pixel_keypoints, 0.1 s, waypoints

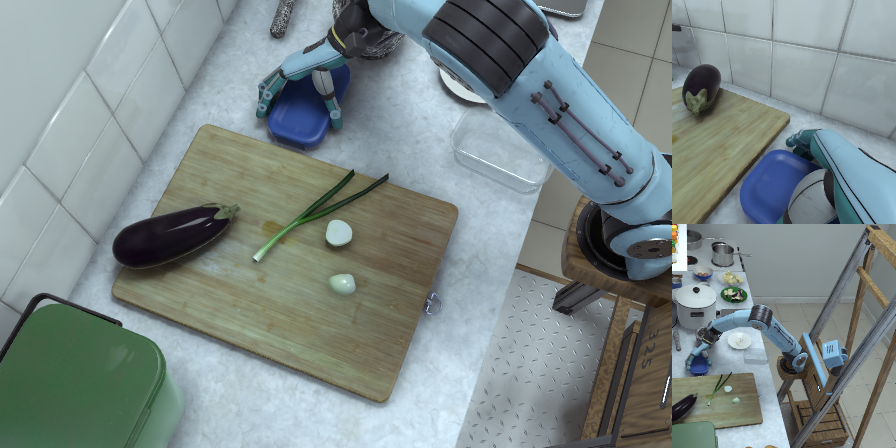R -57 -175 1221, -9 82 57, -98 -16 8, 96, tips 14 -12 122, 22 112 120, 3 105 122, -14 106 120, -32 104 103. Camera 1059, -7 -41 -91

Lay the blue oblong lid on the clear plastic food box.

R468236500499348500430333500t499505501i500498501m500493501r501491502l502493503
